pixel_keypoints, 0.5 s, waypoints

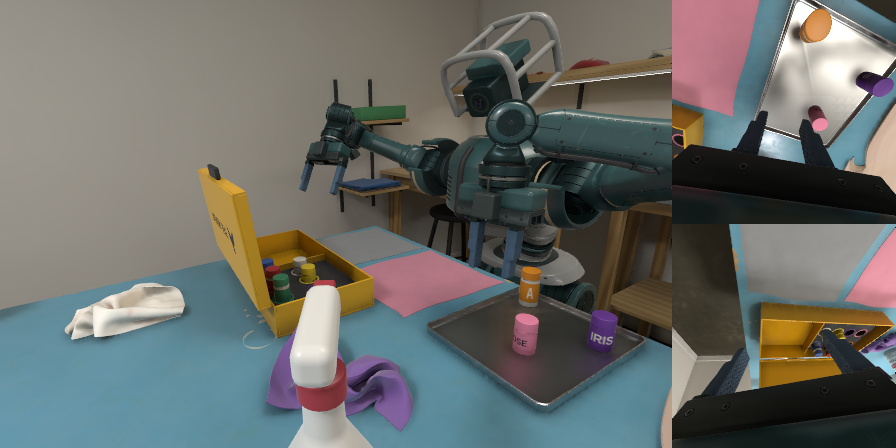R -47 -95 924, -27 96 -11, 76 14 -63, 100. L 240 62 539, -2 97 23, 59 20 -78, 44. Base. Camera 338, -6 -96 -29

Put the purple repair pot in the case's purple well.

R494382500466443500499448500 L780459373792599375736578382
